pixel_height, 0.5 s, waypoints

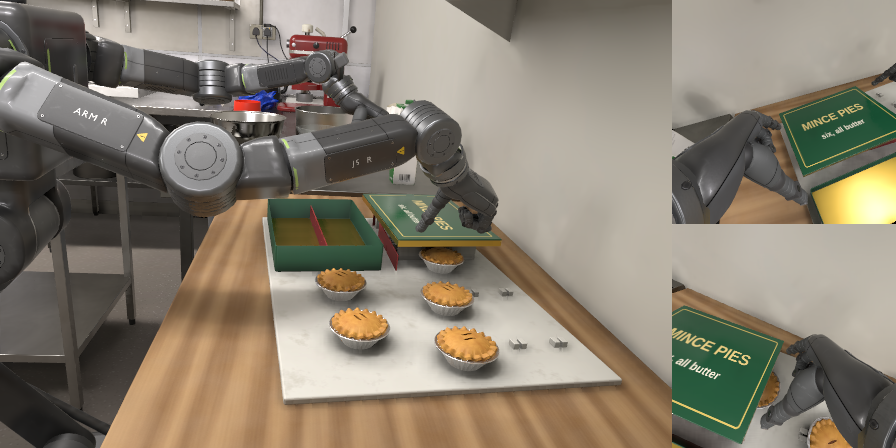R 220 273 818, -7 91 42, 99 0 17, 72, tips 15 -12 123, 16 105 124, 6 44 74, -10 41 65, -22 39 59. L 96 214 1121, 7 91 -41, -99 0 -17, 72, tips 15 12 123, 15 -105 124, 6 -44 75, -10 -40 67, -22 -39 60. Base. Camera 375, 2 33 95, 100 -7 0

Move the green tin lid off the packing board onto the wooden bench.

R455226101500500500499t500500500i500500500r500500500l500500499 L396179097499499500501t500500500i500500501m500500500r500500500l500500500 B500500500
